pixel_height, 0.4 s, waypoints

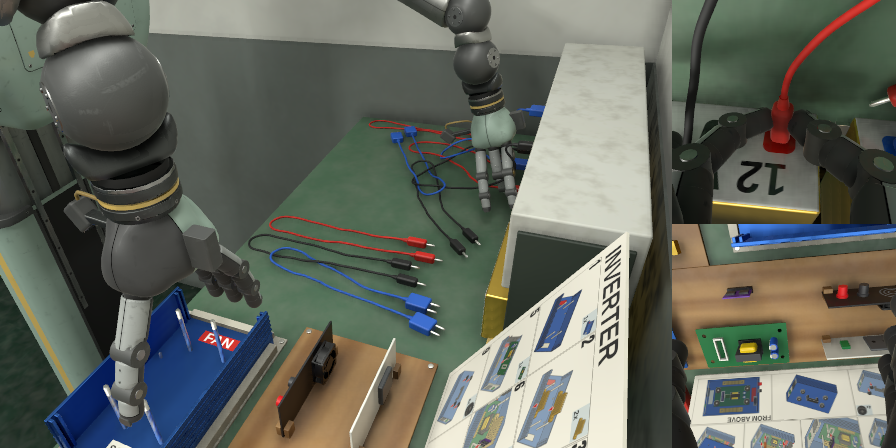R -159 351 338, 0 100 0, 42 0 91, 126, tips 0 -75 145, 23 74 147, 0 74 147, -23 74 147. L 283 528 864, 28 94 -20, 44 6 90, 7, tips 0 11 143, 23 -81 144, 0 -13 146, -23 -78 145. Base. Camera 567, -4 57 82, 100 7 0

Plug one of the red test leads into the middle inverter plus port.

R189340215 L499182037499502500515t500510502i500479485m500495500r500474483 B500500499
